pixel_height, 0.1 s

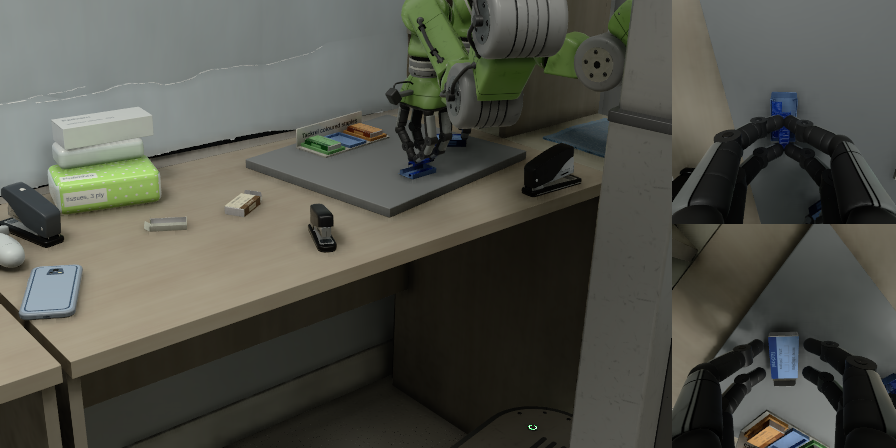R 240 572 1843, -6 100 0, -1 -1 -100, 44, tips 18 -30 146, 18 30 147, -18 30 147, -18 -30 146. L 162 570 1673, 0 100 0, -64 0 77, 0, tips 18 6 145, 18 -8 145, -18 -8 145, -18 9 146. Base. Camera 625, 0 39 92, 100 -1 0

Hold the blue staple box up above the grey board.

R453131044501500501500i500500500m500500500r500500500 L416157047t500495498i500508497m500509496r500489495 B500500500
